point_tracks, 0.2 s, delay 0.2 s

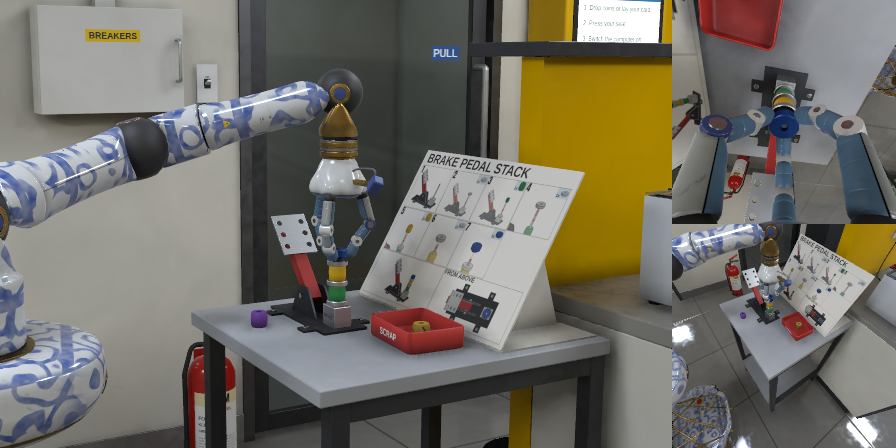R 3 41 1572, -1 98 18, -99 2 -16, 25, tips 0 -20 146, 18 11 146, -19 10 147. Camera 1271, 0 -99 -16
0: (337.4, 174.6, 1.551)
1: (350.4, 248.2, 1.575)
2: (322.6, 248.8, 1.568)
3: (0.000, -0.020, 0.146)
4: (0.018, 0.011, 0.146)
5: (-0.019, 0.010, 0.147)

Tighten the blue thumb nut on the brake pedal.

0: (337.4, 174.7, 1.550)
1: (349.7, 248.4, 1.575)
2: (322.5, 248.8, 1.568)
3: (0.000, -0.021, 0.147)
4: (0.018, 0.011, 0.147)
5: (-0.019, 0.011, 0.147)
